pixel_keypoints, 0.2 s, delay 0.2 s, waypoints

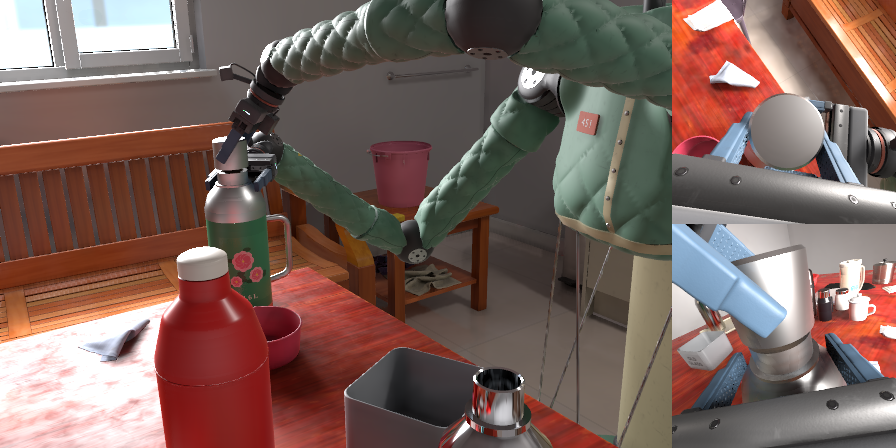R -205 -79 1308, -20 43 -88, -98 -3 21, 92. L -208 -141 1289, -54 75 38, 24 -29 93, 65. Base. Camera 573, -4 -96 -29

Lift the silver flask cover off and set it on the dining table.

R416412500423445501374445501 L424297494401367490386377497 B500500500
